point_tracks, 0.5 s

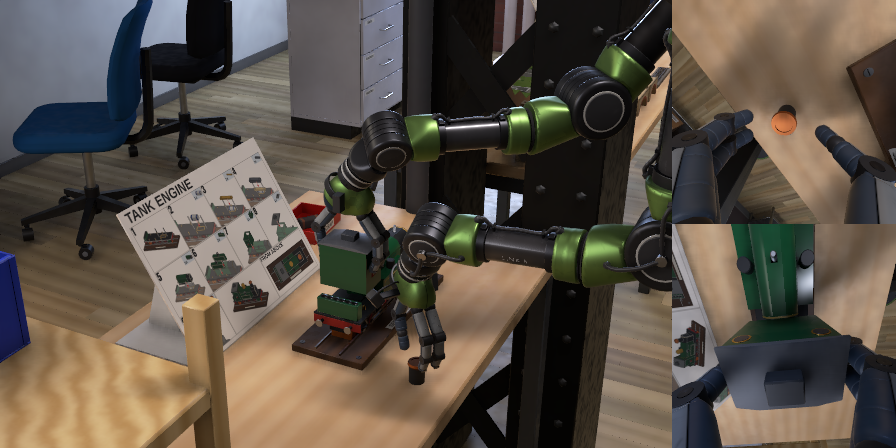R 24 57 1637, 2 91 42, 88 18 -44, 84, tips 0 -51 145, 12 51 147, -12 51 146. L 133 210 1554, 7 95 31, -40 -25 88, 68, tips 0 44 145, 12 -41 146, -12 -41 146. Base. Camera 1756, -2 -91 -42
0: (347.9, 192.0, 1.587)
1: (322.7, 249.7, 1.660)
2: (375.9, 261.5, 1.614)
3: (0.000, -0.051, 0.145)
4: (0.012, 0.051, 0.147)
5: (-0.012, 0.051, 0.146)
10: (412.4, 282.7, 1.518)
11: (403.2, 340.7, 1.593)
12: (428.6, 360.5, 1.516)
13: (0.000, 0.044, 0.145)
14: (0.012, -0.041, 0.146)
15: (-0.012, -0.041, 0.146)
base: (0.000, 0.000, 0.000)

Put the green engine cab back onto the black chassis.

0: (348.3, 212.6, 1.605)
1: (327.3, 269.6, 1.675)
2: (372.3, 280.0, 1.636)
3: (0.000, -0.034, 0.145)
4: (0.012, 0.036, 0.147)
5: (-0.012, 0.034, 0.146)
10: (412.3, 292.6, 1.525)
11: (407.0, 352.8, 1.588)
12: (424.3, 366.7, 1.535)
13: (0.000, 0.029, 0.145)
14: (0.012, -0.029, 0.147)
15: (-0.012, -0.029, 0.146)
